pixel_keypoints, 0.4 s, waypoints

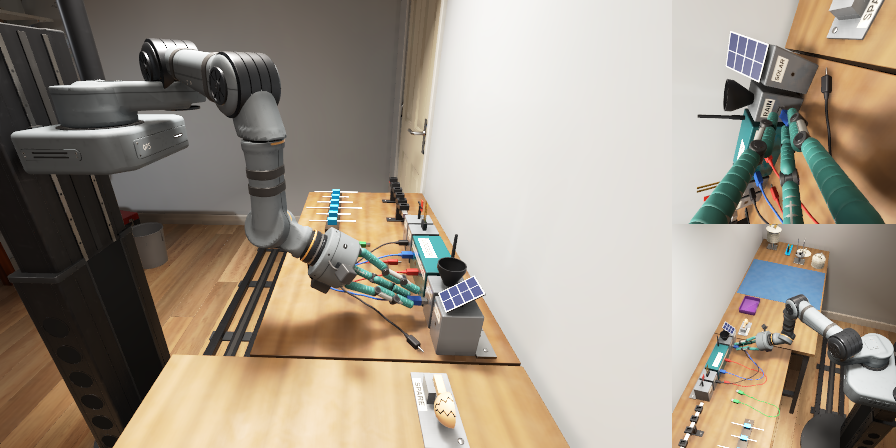R 142 139 632, 87 45 19, -26 75 -61, 19. Base. Camera 457, -1 -91 -42

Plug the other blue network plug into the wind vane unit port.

R522565499574597490574610508 B500500500
